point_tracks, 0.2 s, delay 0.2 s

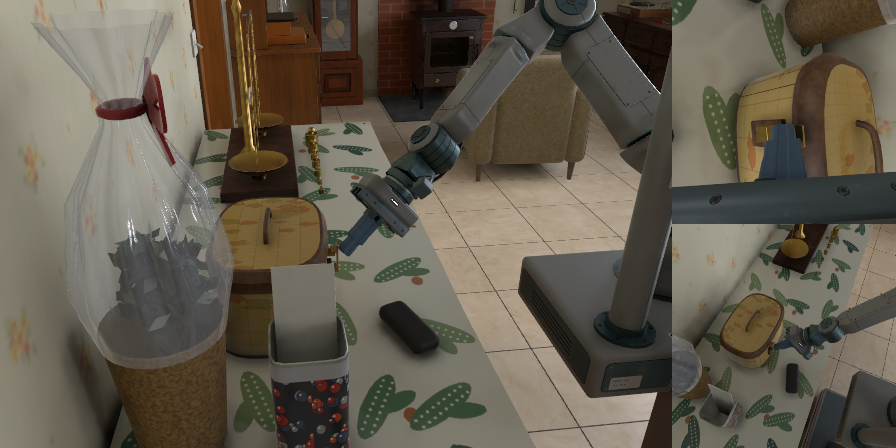R 20 39 997, -66 75 -7, -68 -64 -37, 0. Camera 1561, -2 -89 -46
0: (393.0, 193.2, 1.005)
1: (350.6, 249.9, 1.000)
2: (342.6, 242.5, 0.993)

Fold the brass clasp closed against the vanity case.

0: (406.5, 173.3, 1.009)
1: (365.0, 230.3, 1.005)
2: (356.9, 222.8, 0.997)
